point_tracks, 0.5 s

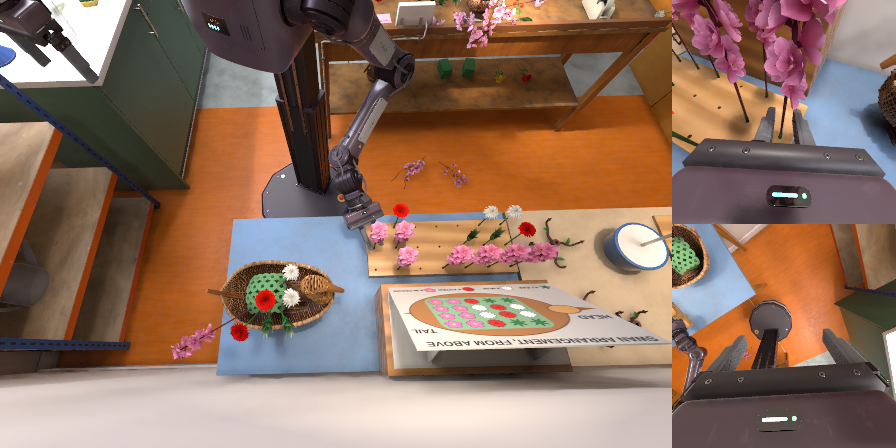R -522 -303 592, 1 38 93, -92 -36 16, 110. L 121 62 945, 40 91 14, -90 42 -10, 24. Base. Camera 960, -2 -38 -92
0: (0.8, 0.5, 0.481)
1: (91.0, 75.3, 0.582)
2: (38.3, 56.7, 0.603)
10: (359.0, 207.5, 0.928)
11: (367.7, 246.2, 0.942)
12: (380.6, 240.1, 0.947)
base: (0.000, 0.000, 0.000)

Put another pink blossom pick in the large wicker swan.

0: (1.0, 1.0, 0.481)
1: (91.1, 75.7, 0.582)
2: (38.5, 57.0, 0.602)
10: (359.0, 207.7, 0.928)
11: (371.2, 244.7, 0.944)
12: (377.1, 241.9, 0.946)
